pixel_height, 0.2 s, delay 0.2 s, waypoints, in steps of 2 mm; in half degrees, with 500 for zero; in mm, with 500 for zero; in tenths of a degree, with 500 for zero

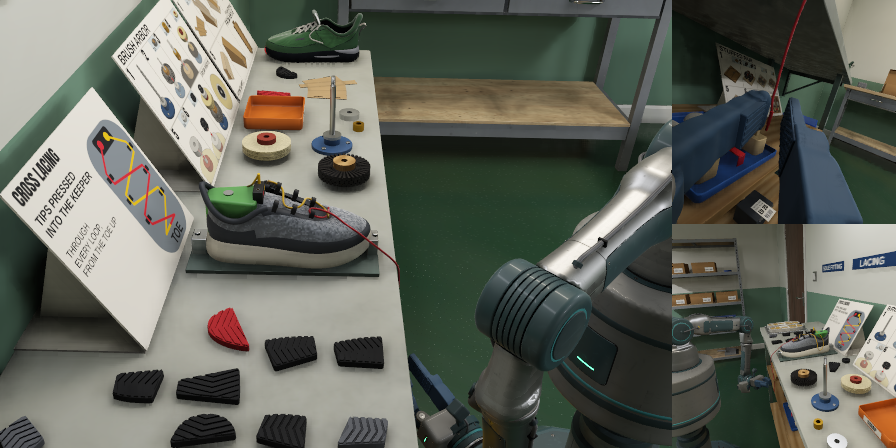R 149 837 849, -51 -24 82, 85 0 53, 15. Base. Camera 1502, 1 54 84, 100 -2 0

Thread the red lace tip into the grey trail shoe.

R390348335500500500500 B500500500
